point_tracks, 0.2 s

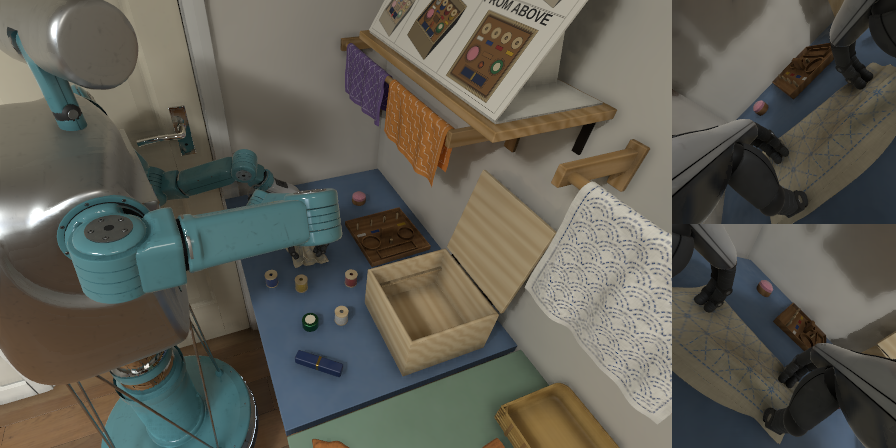R -84 80 1098, -1 76 65, 94 -21 26, 42, tips 16 21 123, 21 77 125, 4 80 124. L -143 -26 1215, -2 74 68, -93 23 -28, 53, tips 15 -13 124, 21 -82 125, 4 -81 125. Base. Camera 807, 2 -75 -67
0: (302.8, 218.7, 1.020)
1: (293.5, 254.8, 1.090)
2: (315.3, 249.7, 1.107)
3: (0.016, 0.021, 0.123)
4: (0.021, 0.077, 0.125)
5: (0.004, 0.080, 0.124)
10: (285.1, 182.8, 1.134)
11: (276.1, 217.3, 1.205)
12: (299.3, 211.9, 1.225)
13: (0.015, -0.013, 0.124)
14: (0.021, -0.082, 0.125)
15: (0.004, -0.081, 0.125)
base: (0.000, 0.000, 0.000)

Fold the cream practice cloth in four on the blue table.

0: (302.4, 220.0, 1.022)
1: (289.3, 256.9, 1.088)
2: (318.6, 250.0, 1.111)
3: (0.015, 0.007, 0.125)
4: (0.021, 0.087, 0.126)
5: (0.004, 0.087, 0.126)
10: (284.7, 184.1, 1.138)
11: (274.3, 218.8, 1.207)
12: (299.9, 212.8, 1.230)
13: (0.014, -0.007, 0.124)
14: (0.021, -0.084, 0.125)
15: (0.004, -0.080, 0.125)
